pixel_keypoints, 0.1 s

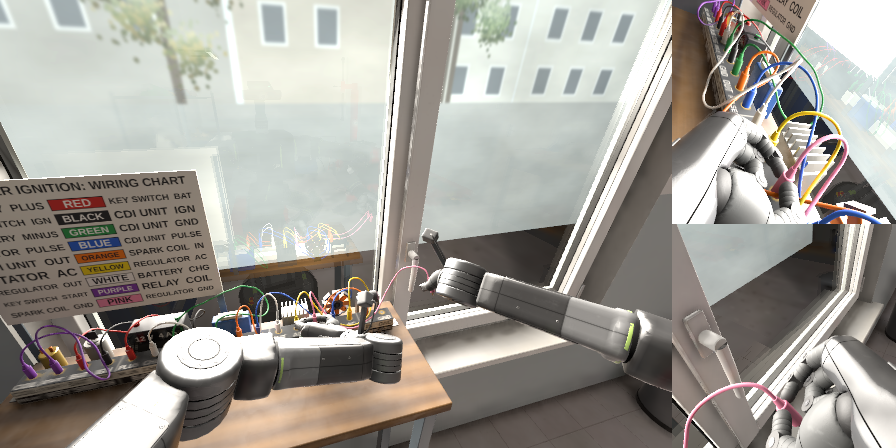R 238 156 685, -34 46 82, 85 -22 47, 1, tips 17 34 106, 18 57 108, 6 45 65, -10 43 58, -22 41 52. L -54 235 659, -18 1 98, 98 -5 18, 0, tips 21 -36 106, 19 -58 109, 7 -44 66, -10 -42 57, -22 -41 52. Base. Camera 547, 0 -90 -43

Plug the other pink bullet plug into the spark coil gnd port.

R625567501589590504593588498t500503499i501497499m500500500r500501499l500500500 L484673492483642494472643492t496505500i499495499m500500506r500502507l501502507
